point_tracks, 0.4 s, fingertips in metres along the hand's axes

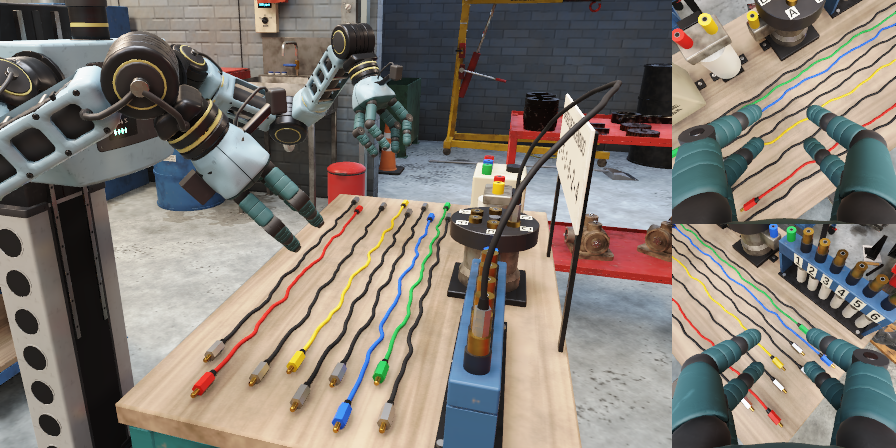R -51 -4 619, 58 61 54, 45 32 -83, 41, tips 19 -28 131, 19 28 131, -19 28 131, -19 -28 131. L 104 -154 1055, 32 94 -9, -78 21 -59, 40, tips 18 28 131, 19 -28 131, -19 -28 131, -19 28 131. Base. Camera 417, 0 -94 -34
0: (217.1, 148.1, 0.553)
1: (280.8, 211.8, 0.644)
2: (301.0, 228.7, 0.593)
3 thumb: (0.019, -0.028, 0.131)
4 index: (0.019, 0.028, 0.131)
5 middle: (-0.019, 0.028, 0.131)
6 ring: (-0.019, -0.028, 0.131)
10: (368.5, 86.9, 1.066)
11: (377.4, 145.6, 1.038)
12: (399.7, 141.8, 1.073)
13 thumb: (0.018, 0.028, 0.131)
14 index: (0.019, -0.028, 0.131)
15 middle: (-0.019, -0.028, 0.131)
16 ring: (-0.019, 0.028, 0.131)
base: (0.000, 0.000, 0.000)

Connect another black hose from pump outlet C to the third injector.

0: (211.0, 148.9, 0.582)
1: (249.5, 219.1, 0.677)
2: (277.7, 232.8, 0.634)
3 thumb: (0.019, -0.029, 0.131)
4 index: (0.019, 0.029, 0.131)
6 ring: (-0.019, -0.029, 0.131)
10: (364.1, 87.4, 1.120)
11: (360.8, 146.3, 1.109)
12: (385.9, 143.6, 1.135)
13 thumb: (0.018, 0.029, 0.131)
